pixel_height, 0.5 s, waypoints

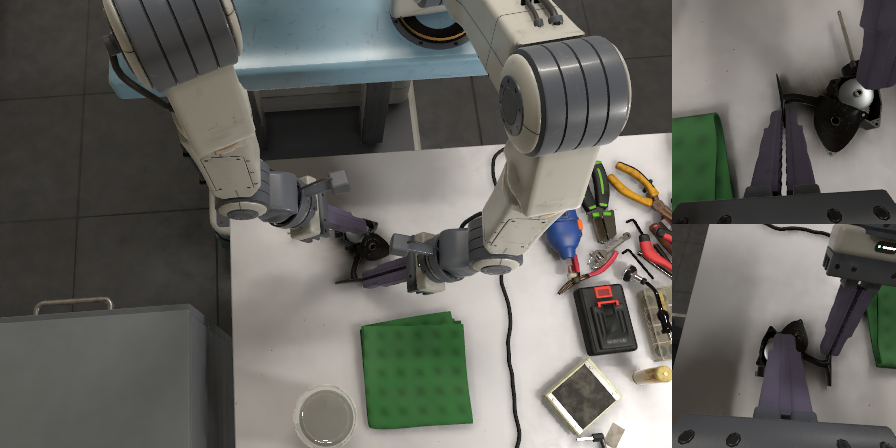R 33 904 284, 60 80 5, 9 0 -100, 0. L 55 962 215, -61 79 -1, -1 0 100, 3. Camera 980, 0 95 30, 100 0 0

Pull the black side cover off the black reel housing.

R357225076500500500534 L350271021499500500497
